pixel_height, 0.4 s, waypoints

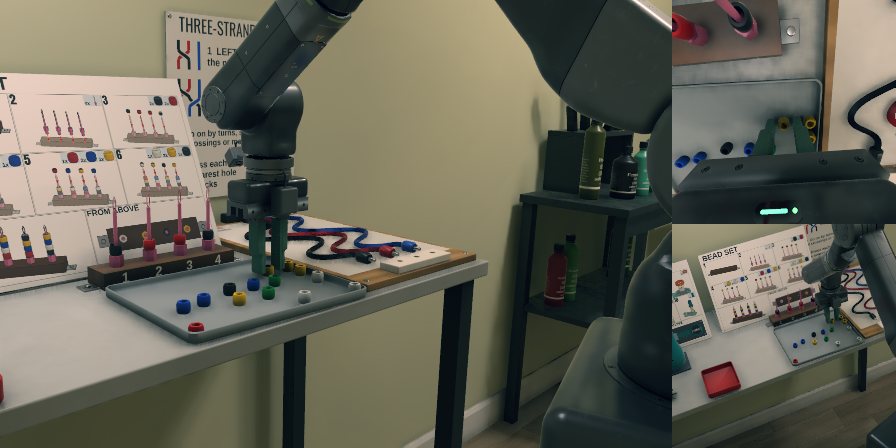R -90 249 911, 1 100 0, 70 0 71, 25. Camera 272, 1 20 98, 100 -3 0

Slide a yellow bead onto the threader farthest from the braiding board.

R267264020500500500488
